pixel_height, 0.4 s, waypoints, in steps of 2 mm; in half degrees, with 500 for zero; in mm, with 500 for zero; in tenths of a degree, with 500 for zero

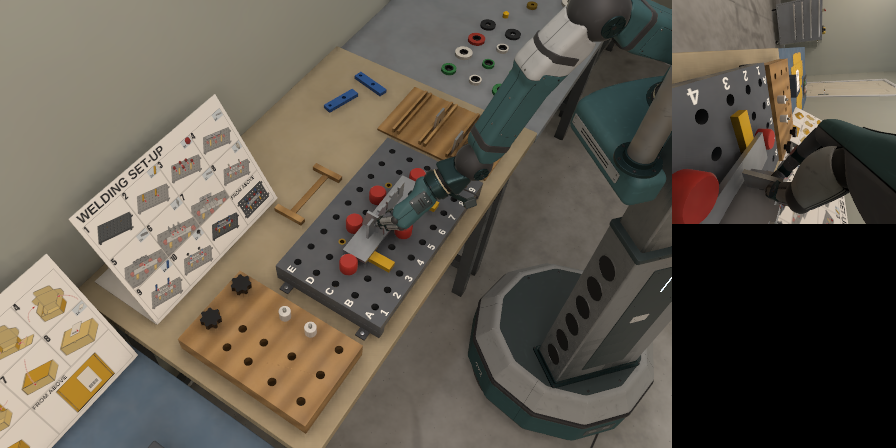R 99 1105 834, -60 73 33, -55 -8 -83, 0, tips 16 38 124, 17 53 126, 6 45 63. Base. Camera 2050, 0 80 60, 100 0 0

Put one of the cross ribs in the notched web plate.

R380222467500500499501t502512496i501488495m500499501 B500500500
